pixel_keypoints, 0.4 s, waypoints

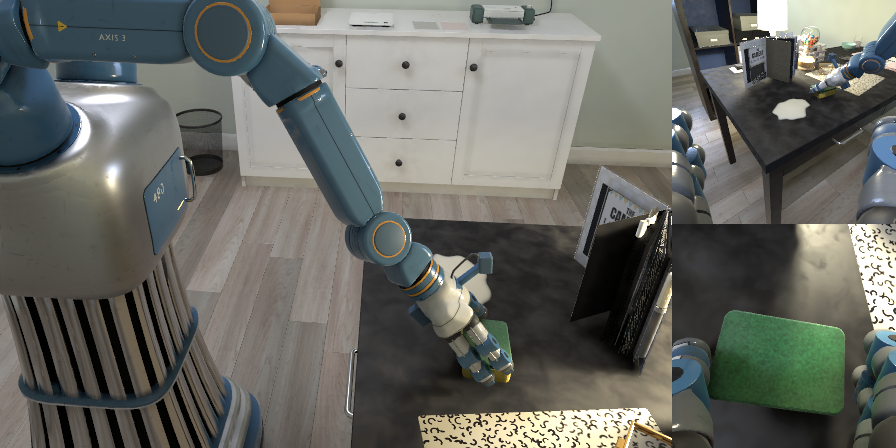R 208 158 796, 71 65 29, -6 47 -88, 104, tips 0 -63 119, 15 63 120, -15 63 120. L -85 -272 1090, 76 45 -47, -63 33 -70, 115, tips 0 72 116, 15 -71 117, -15 -71 117. Camera 1357, 0 -85 -53

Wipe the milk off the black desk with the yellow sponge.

R590604512637638514652726511t500499500i500500499m500500499 L414263500
